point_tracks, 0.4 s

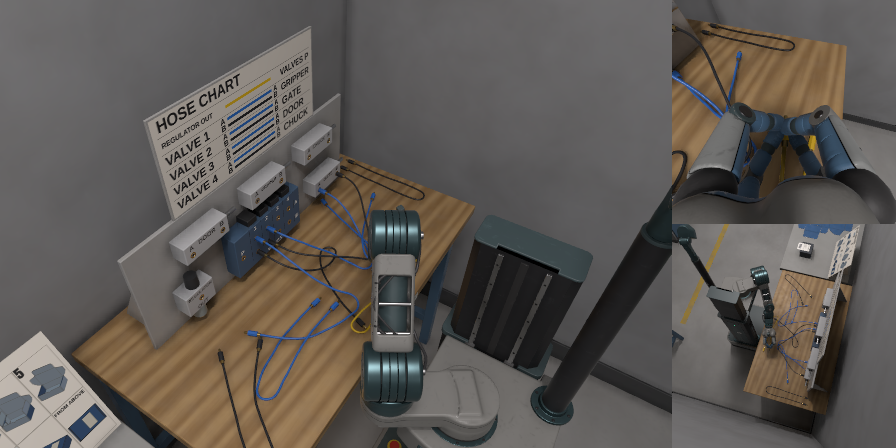R 187 42 1494, 23 -10 97, 55 83 -4, 13, tips 0 -11 151, 5 0 149, 0 20 156, -13 0 153. Base. Camera 1146, 1 -73 -69
0: (393.2, 242.7, 1.378)
1: (394.7, 232.4, 1.495)
2: (400.8, 241.5, 1.493)
3: (0.000, -0.011, 0.151)
4: (0.005, 0.000, 0.149)
5: (0.000, 0.020, 0.156)
6: (-0.013, 0.000, 0.153)
base: (0.000, 0.000, 0.000)

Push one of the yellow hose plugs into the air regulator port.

0: (384.6, 236.6, 1.313)
1: (380.9, 228.1, 1.432)
2: (385.5, 233.4, 1.433)
3: (0.000, 0.000, 0.144)
4: (-0.010, 0.000, 0.137)
5: (0.000, -0.014, 0.133)
6: (0.014, 0.000, 0.135)
